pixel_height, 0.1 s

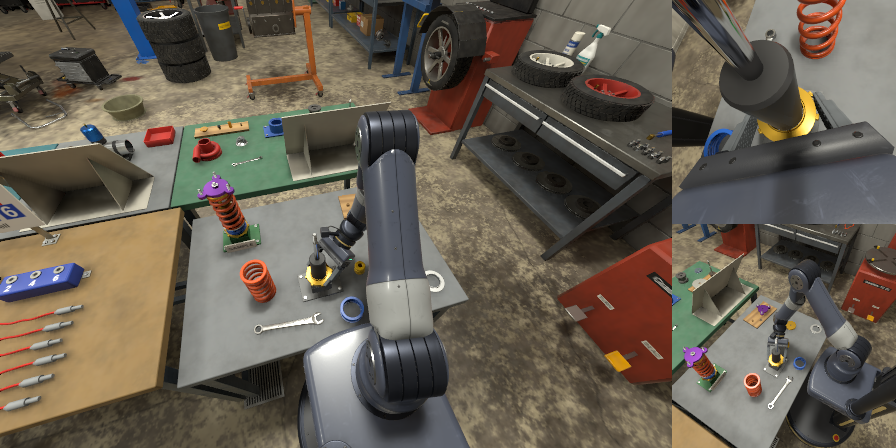R -54 718 370, -58 67 -46, -63 0 78, 81. Base. Head -16 52. Camera 802, 0 79 62, 100 0 0

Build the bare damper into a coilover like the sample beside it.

R319271086500537500491 B500500500
